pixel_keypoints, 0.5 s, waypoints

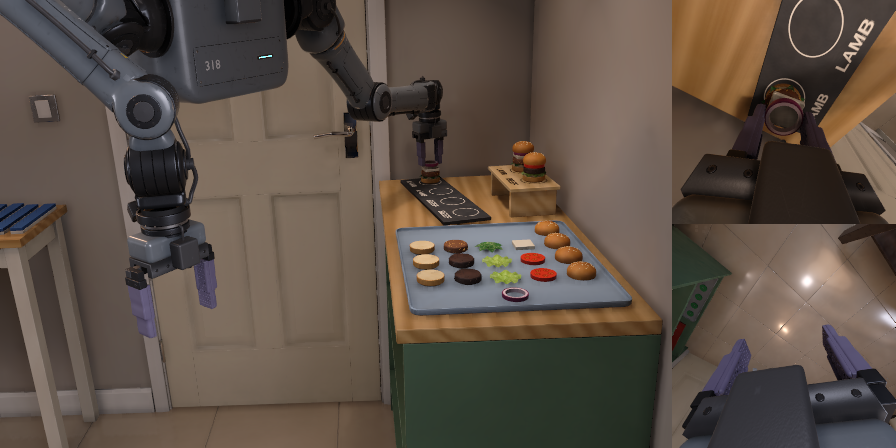R -219 123 957, 6 94 33, -64 29 -71, 94. L 288 -194 2110, 6 95 32, -93 17 -32, 47. Base. Camera 1460, -6 -94 -33

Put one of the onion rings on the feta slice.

R331509500374608499308654499 L592349501580410500605404503 B500500500
